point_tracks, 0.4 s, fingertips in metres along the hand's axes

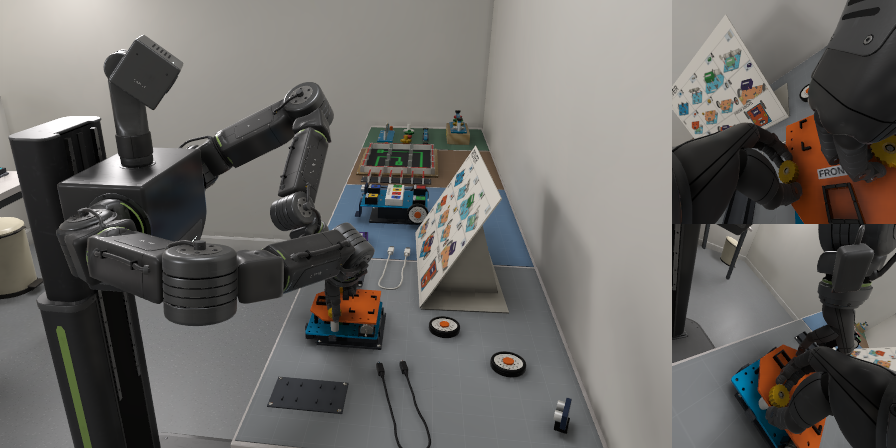R -2 171 1086, 1 93 37, -11 -37 92, 26, tips 13 20 104, 20 59 105, 6 59 105, -8 34 55, -18 33 50. L 12 132 1182, 1 93 37, -95 12 -27, 26, tips 13 -20 104, 20 -59 105, 5 -59 105, -8 -33 52, -18 -33 48. Base. Camera 645, -1 -92 -38
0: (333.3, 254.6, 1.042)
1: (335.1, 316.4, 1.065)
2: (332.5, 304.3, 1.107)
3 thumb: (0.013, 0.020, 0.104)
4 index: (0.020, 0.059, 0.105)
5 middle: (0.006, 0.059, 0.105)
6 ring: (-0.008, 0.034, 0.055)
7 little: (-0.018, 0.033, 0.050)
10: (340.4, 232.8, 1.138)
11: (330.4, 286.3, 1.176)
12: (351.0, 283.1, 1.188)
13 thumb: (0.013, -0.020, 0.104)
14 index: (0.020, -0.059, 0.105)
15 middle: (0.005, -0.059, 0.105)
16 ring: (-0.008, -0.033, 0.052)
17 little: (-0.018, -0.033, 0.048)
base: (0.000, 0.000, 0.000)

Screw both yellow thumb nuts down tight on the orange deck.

0: (333.3, 254.6, 1.042)
1: (331.6, 313.6, 1.075)
2: (336.0, 306.9, 1.098)
3 thumb: (0.013, 0.029, 0.102)
4 index: (0.020, 0.056, 0.104)
5 middle: (0.005, 0.054, 0.103)
6 ring: (-0.008, 0.034, 0.053)
7 little: (-0.017, 0.033, 0.048)
10: (340.3, 232.3, 1.138)
11: (330.8, 283.6, 1.186)
12: (351.0, 284.6, 1.180)
13 thumb: (0.013, -0.021, 0.104)
14 index: (0.020, -0.057, 0.105)
15 middle: (0.005, -0.058, 0.105)
16 ring: (-0.009, -0.034, 0.055)
17 little: (-0.018, -0.033, 0.050)
